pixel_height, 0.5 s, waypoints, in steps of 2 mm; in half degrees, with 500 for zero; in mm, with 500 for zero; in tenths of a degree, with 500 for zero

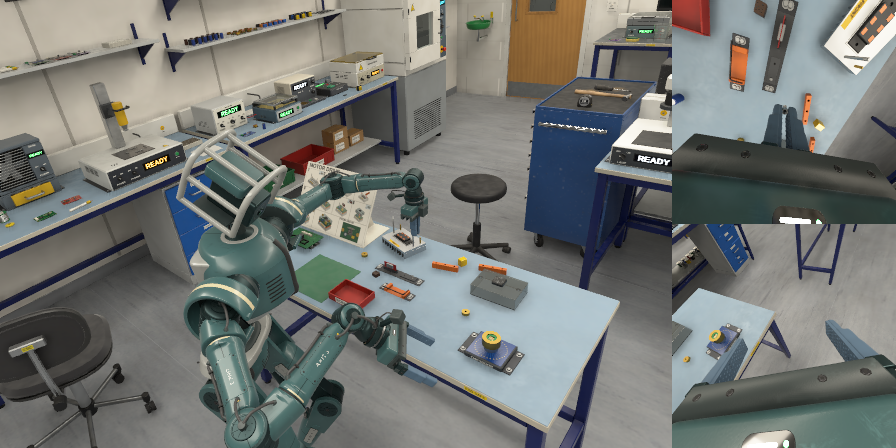R 115 811 768, 81 57 -11, -14 0 -99, 110. L 182 906 1471, 0 100 0, 64 0 77, 7. Base. Camera 1883, -6 50 87, 99 12 0

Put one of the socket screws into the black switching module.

R428359536501500499500 L410225485500438500498 B500500500
